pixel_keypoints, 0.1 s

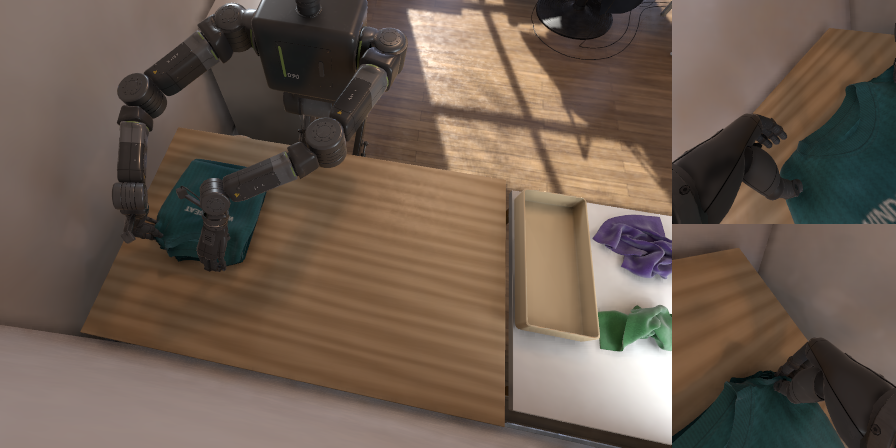R -556 35 1067, 32 35 88, -94 23 26, 0, tips 16 40 125, 21 53 126, 1 51 126, -13 47 121, -28 49 109. L -338 77 1001, 6 29 95, 40 -88 24, 66, tips 15 -6 124, 21 -87 125, 4 -87 125, -12 -87 122, -27 -89 109. Base. Camera 1070, -1 -40 -92

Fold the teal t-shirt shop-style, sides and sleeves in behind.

R288495500t504539479i497474488m503489494r500500500l500501500 L368524507393517507378561505t500501500i500498500m500498500r500498500l500498499 B500500500
